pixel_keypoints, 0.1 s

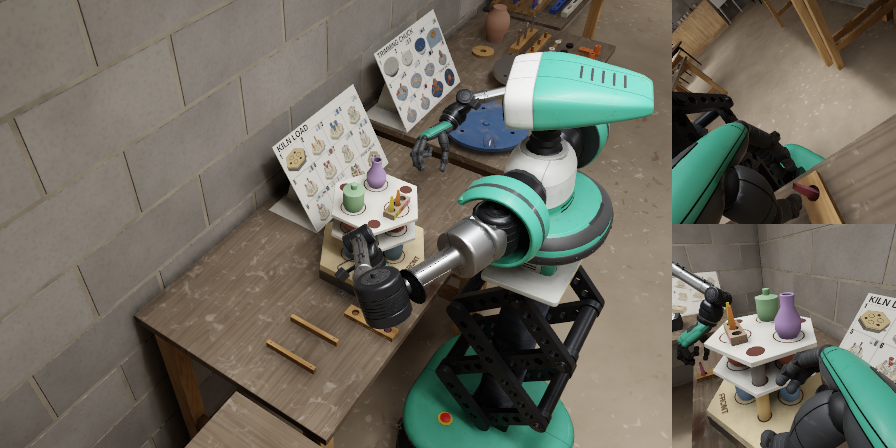R 272 -164 1762, -2 100 -1, -96 -2 -27, 48, tips 15 15 125, 24 79 125, 6 78 125, -10 40 66, -22 39 60. L 134 226 1567, 1 74 68, -82 -38 42, 24, tips 15 -28 124, 24 -66 125, 7 -66 126, -10 -40 66, -21 -40 59. Base. Camera 1322, -1 -73 -68

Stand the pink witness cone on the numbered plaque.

R595350500604414499584412501t500500500i500500500m500500500r500500500l500500500 L553591508545634506557642509t500497500i500504500m500506500r500500500l500500499 B500500500
